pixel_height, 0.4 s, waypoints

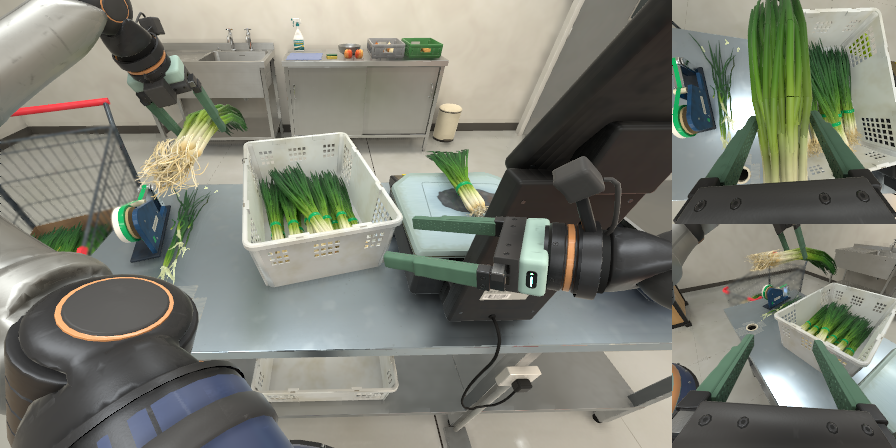R 94 242 245, -79 34 50, 56 9 82, 80. L -272 218 537, 10 89 44, 97 -19 16, 70. Camera 550, 0 66 75, 100 0 0

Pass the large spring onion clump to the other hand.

R406231308489532554500 L255132330506476480490
